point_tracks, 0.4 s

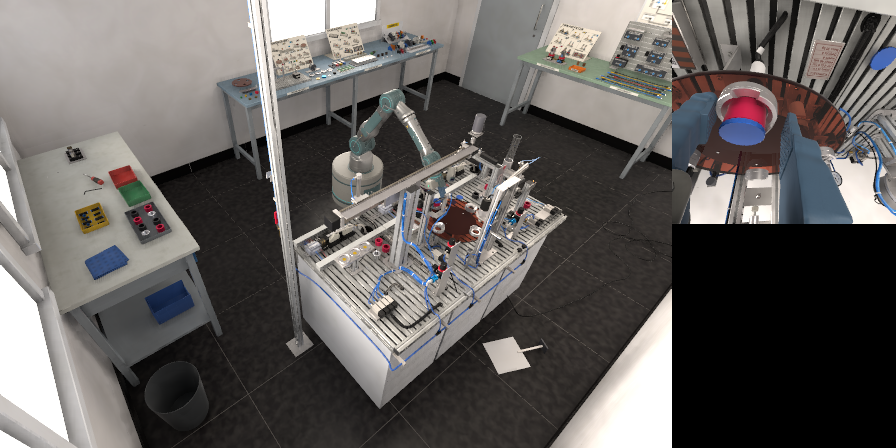R 589 -125 2056, 36 85 39, 85 -47 24, 74. Base. Camera 2240, 0 -73 -68
0: (436.5, 180.7, 2.010)
1: (435.4, 204.1, 2.045)
2: (448.6, 196.4, 2.068)
base: (0.000, 0.000, 0.000)

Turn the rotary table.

0: (444.1, 178.7, 2.031)
1: (442.7, 202.1, 2.060)
2: (456.7, 195.3, 2.077)
